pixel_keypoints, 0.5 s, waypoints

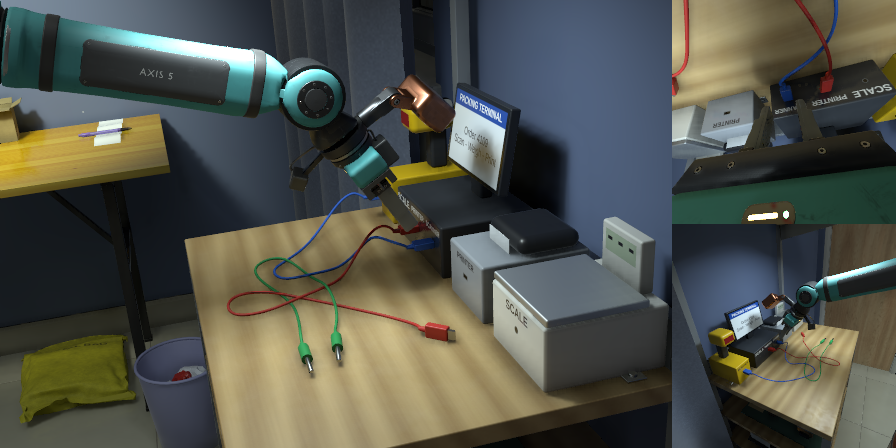R 94 -12 1159, 58 70 41, -21 -35 91, 34. Camera 1338, -9 -93 -37

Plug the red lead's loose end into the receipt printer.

R528409401582529399588503386
